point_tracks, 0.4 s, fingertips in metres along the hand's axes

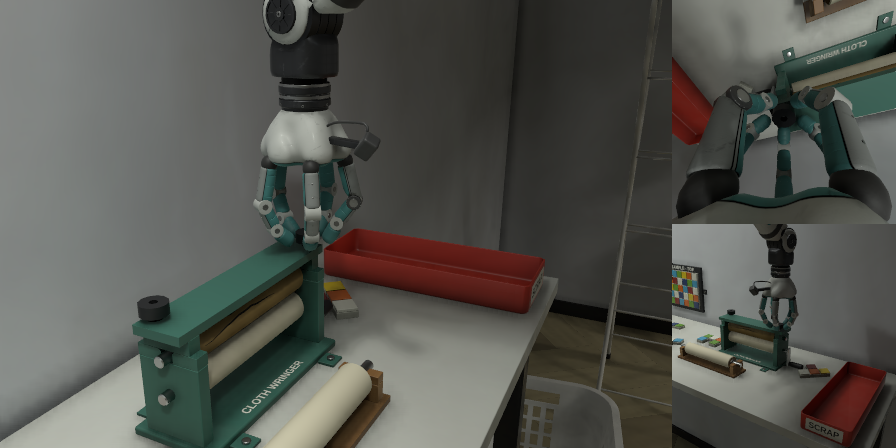R -35 8 777, 0 95 31, -99 -4 15, 36, tips 0 -26 147, 25 -8 147, 15 21 146, -15 21 147, -25 -8 147. Camera 409, 0 -95 -32
0: (304.5, 132.1, 0.739)
1: (328.9, 231.0, 0.773)
2: (284.2, 228.9, 0.781)
3 thumb: (0.000, -0.026, 0.147)
4 index: (0.025, -0.008, 0.147)
5 middle: (0.015, 0.021, 0.146)
6 ring: (-0.015, 0.021, 0.147)
7 little: (-0.025, -0.008, 0.147)

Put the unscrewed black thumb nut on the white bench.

0: (304.4, 132.3, 0.739)
1: (324.8, 230.8, 0.774)
2: (288.3, 229.2, 0.780)
3 thumb: (0.000, -0.021, 0.147)
4 index: (0.020, -0.006, 0.147)
5 middle: (0.012, 0.017, 0.146)
6 ring: (-0.012, 0.017, 0.147)
7 little: (-0.020, -0.006, 0.147)
